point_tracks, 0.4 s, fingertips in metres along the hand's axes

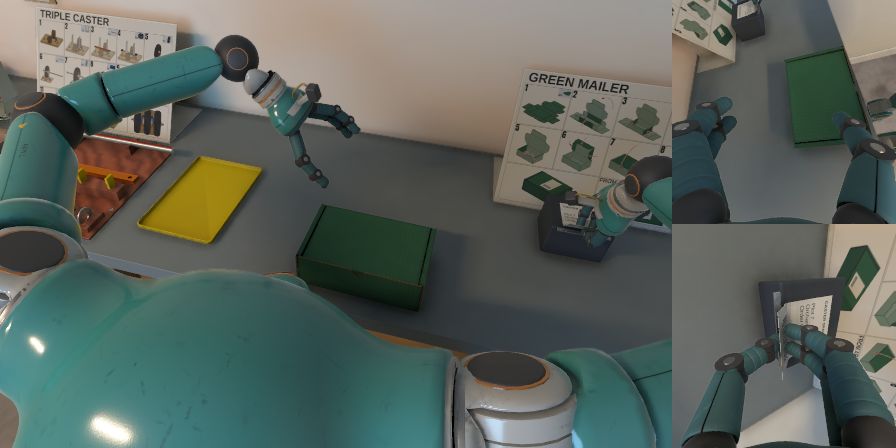R 488 8 878, 11 30 95, 24 -93 27, 0, tips 0 -7 145, 12 8 147, -12 8 147. L 0 -129 833, 69 59 41, -40 79 -47, 111, tips 0 65 146, 12 -64 146, -12 -63 147. Base. Camera 1551, 2 -73 -68
0: (616.2, 206.1, 0.765)
1: (586.3, 231.9, 0.875)
2: (587.2, 222.3, 0.881)
3 thumb: (0.000, -0.007, 0.145)
4 index: (0.012, 0.008, 0.147)
5 middle: (-0.012, 0.008, 0.147)
10: (286.9, 107.0, 0.783)
11: (320.2, 179.1, 0.802)
12: (348.6, 128.0, 0.863)
13 thumb: (0.000, 0.065, 0.146)
14 index: (0.012, -0.064, 0.146)
15 middle: (-0.012, -0.063, 0.147)
base: (0.000, 0.000, 0.000)

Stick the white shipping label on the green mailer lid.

0: (619.6, 198.9, 0.758)
1: (589.0, 226.0, 0.869)
2: (589.8, 216.3, 0.874)
3 thumb: (0.000, 0.003, 0.140)
4 index: (0.012, -0.001, 0.143)
5 middle: (-0.012, -0.001, 0.143)
10: (286.8, 107.0, 0.783)
11: (320.0, 179.2, 0.802)
12: (348.6, 128.0, 0.863)
15 middle: (-0.012, -0.063, 0.146)
